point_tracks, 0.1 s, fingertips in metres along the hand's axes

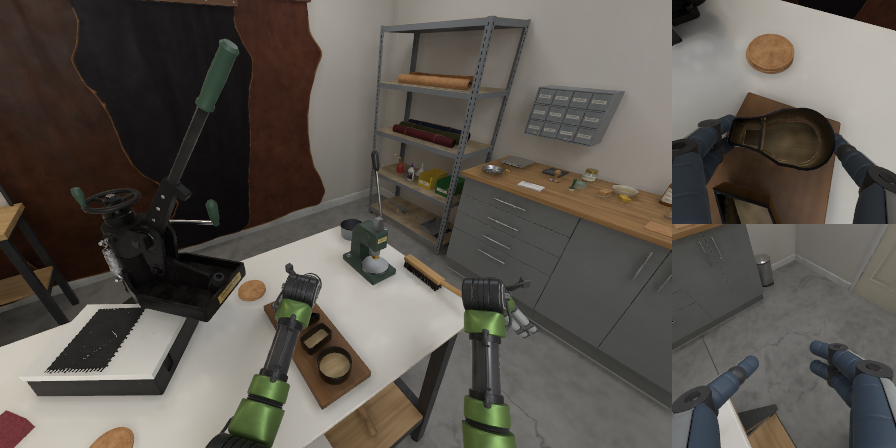R 477 243 740, 74 58 34, -1 52 -86, 55, tips 0 -36 145, 12 36 147, -12 36 146. L -140 233 896, -47 45 76, 67 -38 64, 97, tips 0 56 145, 12 -58 146, -12 -58 147. Base. Camera 1626, 0 -85 -52
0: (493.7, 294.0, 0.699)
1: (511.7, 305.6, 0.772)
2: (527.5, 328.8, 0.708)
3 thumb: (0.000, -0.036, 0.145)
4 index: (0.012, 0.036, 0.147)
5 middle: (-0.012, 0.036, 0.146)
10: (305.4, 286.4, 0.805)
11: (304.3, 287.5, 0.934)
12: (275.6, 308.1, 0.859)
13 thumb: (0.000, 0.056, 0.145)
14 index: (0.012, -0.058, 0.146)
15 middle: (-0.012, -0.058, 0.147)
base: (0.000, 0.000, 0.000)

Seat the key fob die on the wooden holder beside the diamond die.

0: (493.7, 294.0, 0.699)
1: (511.7, 305.6, 0.772)
2: (527.6, 328.8, 0.708)
3 thumb: (0.000, -0.037, 0.145)
10: (305.5, 289.0, 0.810)
11: (302.7, 290.8, 0.934)
12: (277.8, 308.9, 0.868)
13 thumb: (0.000, 0.025, 0.143)
14 index: (0.012, -0.033, 0.147)
15 middle: (-0.012, -0.032, 0.147)
